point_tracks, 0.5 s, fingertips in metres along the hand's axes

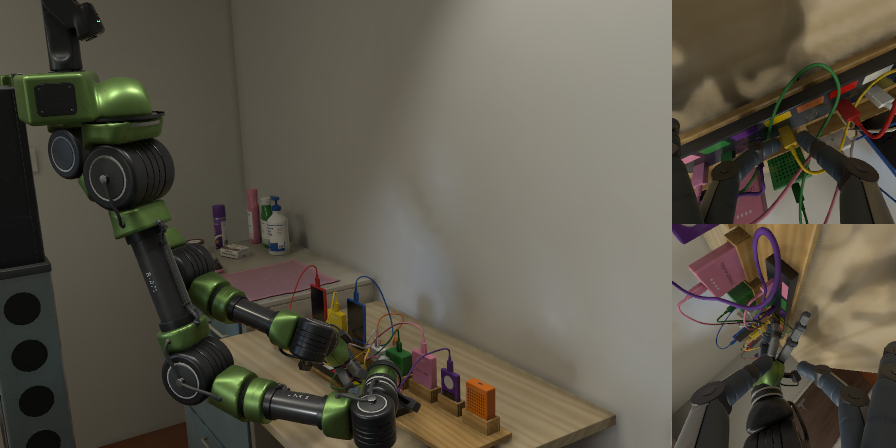R 63 315 1429, -14 22 97, -45 85 -26, 65, tips 0 -21 145, 12 102 130, -12 21 147. L 49 333 1608, 50 64 58, -22 -55 80, 62, tips 0 22 145, 12 -103 128, -12 -10 146. Base. Camera 748, -5 -97 -23
0: (379.1, 382.2, 1.313)
1: (376.4, 363.0, 1.440)
2: (357.3, 402.3, 1.418)
3 thumb: (0.000, -0.021, 0.145)
4 index: (0.012, 0.102, 0.130)
5 middle: (-0.012, 0.021, 0.147)
10: (329.9, 343.3, 1.539)
11: (352.8, 359.9, 1.641)
12: (361.8, 386.5, 1.575)
13 thumb: (0.000, 0.022, 0.145)
14 index: (0.012, -0.103, 0.128)
15 middle: (-0.012, -0.010, 0.146)
base: (0.000, 0.000, 0.000)

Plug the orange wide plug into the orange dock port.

0: (379.1, 382.3, 1.313)
1: (376.4, 362.9, 1.440)
2: (357.3, 402.5, 1.418)
3 thumb: (0.000, -0.021, 0.146)
4 index: (0.012, 0.104, 0.128)
10: (303.1, 312.5, 1.501)
11: (331.1, 329.8, 1.602)
12: (336.7, 357.3, 1.537)
